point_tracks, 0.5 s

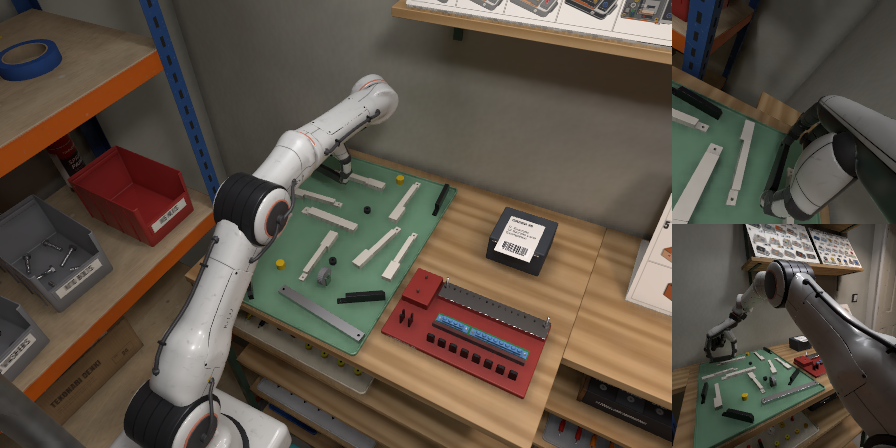R -19 -143 1319, 5 67 74, -73 -48 48, 54, tips 21 14 176, 21 116 178, 9 63 90, -14 58 81, -31 59 73. Base. Camera 1801, -9 -69 -71
0: (324.7, 130.7, 1.230)
1: (338.3, 174.0, 1.302)
2: (317.7, 161.8, 1.337)
3: (0.021, 0.014, 0.176)
4: (0.021, 0.116, 0.178)
5: (0.009, 0.063, 0.090)
6: (-0.014, 0.058, 0.081)
7: (-0.031, 0.059, 0.073)
base: (0.000, 0.000, 0.000)

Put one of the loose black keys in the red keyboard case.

0: (348.4, 143.4, 1.134)
1: (356.6, 189.5, 1.206)
2: (344.2, 174.9, 1.242)
3: (0.021, 0.024, 0.176)
4: (0.022, 0.106, 0.177)
5: (0.009, 0.064, 0.089)
6: (-0.015, 0.062, 0.079)
7: (-0.031, 0.060, 0.072)
